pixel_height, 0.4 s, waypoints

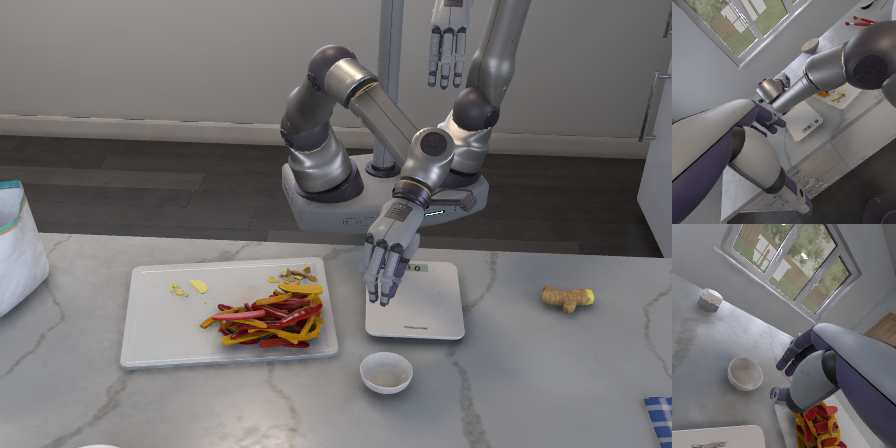R 97 856 1110, -18 93 -32, -44 -37 -82, 26, tips 16 30 137, 24 73 137, 6 73 138, -11 31 88. L 211 654 1554, 0 100 0, 14 0 99, 106, tips 17 12 136, 28 -115 137, 6 -116 138, -18 -116 134. Camera 979, 1 55 84, 100 -2 0

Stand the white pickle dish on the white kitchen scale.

R404320094494505501501t500500500i500500500m500500500r500500500 L439066325500500500500
